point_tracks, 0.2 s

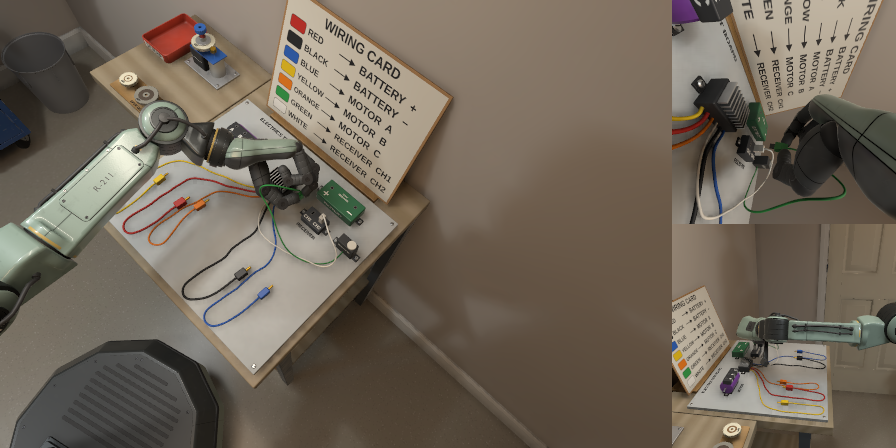R -57 -44 725, 51 79 34, 81 -58 11, 0, tips 22 42 128, 25 67 131, 8 54 76, -13 52 67. Base. Camera 717, 9 -43 -90
0: (266.9, 143.7, 0.684)
1: (299.6, 202.2, 0.724)
2: (308.4, 196.1, 0.726)
3: (0.022, 0.042, 0.128)
4: (0.025, 0.067, 0.131)
5: (0.008, 0.054, 0.076)
6: (-0.013, 0.052, 0.067)
base: (0.000, 0.000, 0.000)

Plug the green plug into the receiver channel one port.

0: (274.4, 151.9, 0.712)
1: (309.1, 206.8, 0.744)
2: (317.2, 200.1, 0.748)
3: (0.027, 0.065, 0.115)
4: (0.029, 0.045, 0.116)
6: (-0.013, 0.051, 0.068)
